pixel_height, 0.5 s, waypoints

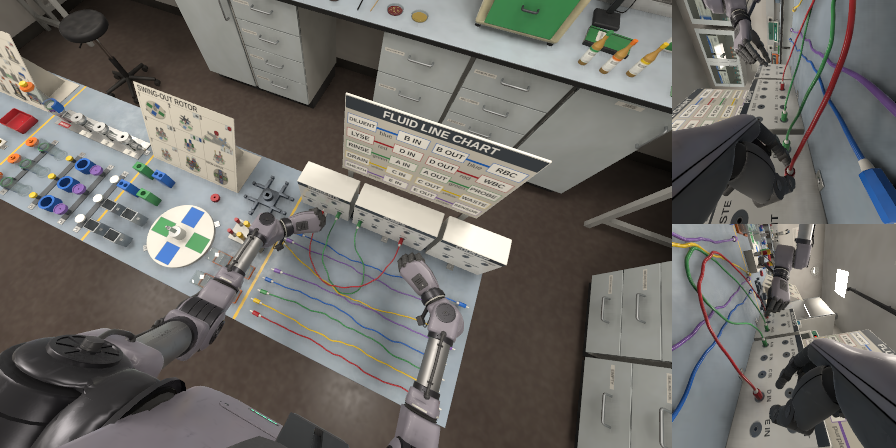R 243 813 190, 22 66 72, -78 -31 53, 11, tips 15 28 125, 22 64 125, 5 44 74, -11 40 66, -27 38 59. L -60 868 371, 34 59 73, -94 24 25, 1, tips 14 -36 124, 21 -58 125, 5 -45 62, -12 -43 56, -28 -40 51. Base. Camera 925, 0 93 36, 100 0 0

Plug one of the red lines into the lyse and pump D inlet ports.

R410259111500500500499t500500500i500500500m500500500r500500500l500500500 L320212057499497500499t506478491i498522490m500500500r500501500l500500500 B500500500
